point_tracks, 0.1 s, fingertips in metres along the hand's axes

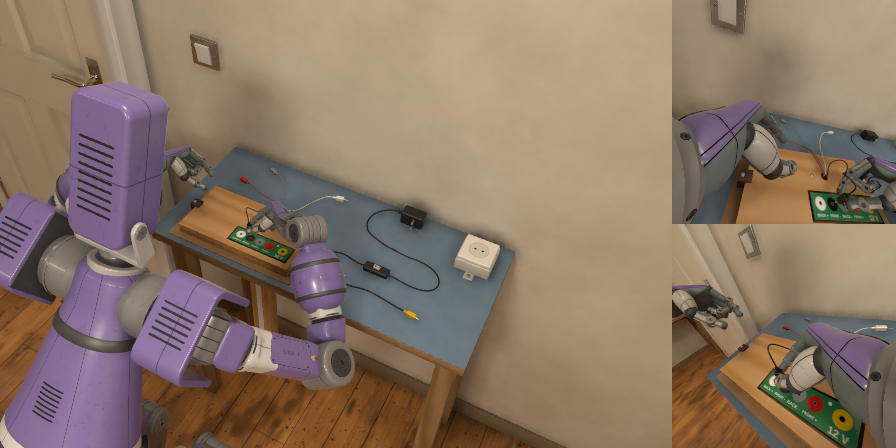R -206 7 1549, -76 38 53, 13 -71 69, 0, tips 15 38 124, 16 59 125, 6 45 63, -10 43 56. L -322 -112 1562, 73 58 37, -21 70 -69, 19, tips 15 -23 124, 15 -70 126, 6 -44 74, -10 -41 66. Base. Camera 1202, 3 -69 -72
0: (286.5, 206.8, 1.486)
1: (250.5, 228.8, 1.542)
2: (252.3, 223.0, 1.556)
3 thumb: (0.015, 0.038, 0.124)
4 index: (0.016, 0.059, 0.125)
5 middle: (0.006, 0.045, 0.063)
6 ring: (-0.010, 0.043, 0.056)
10: (165.5, 147.4, 1.519)
11: (202.5, 182.9, 1.549)
12: (208.1, 172.7, 1.576)
13 thumb: (0.015, -0.023, 0.124)
14 index: (0.015, -0.070, 0.126)
15 middle: (0.006, -0.044, 0.074)
16 ring: (-0.010, -0.041, 0.066)
base: (0.000, 0.000, 0.000)

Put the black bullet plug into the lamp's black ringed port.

0: (286.5, 207.1, 1.488)
1: (250.8, 229.4, 1.545)
2: (252.6, 223.6, 1.559)
3 thumb: (0.017, 0.053, 0.118)
4 index: (0.018, 0.044, 0.120)
6 ring: (-0.011, 0.042, 0.056)
13 thumb: (0.015, -0.023, 0.125)
16 ring: (-0.010, -0.041, 0.067)
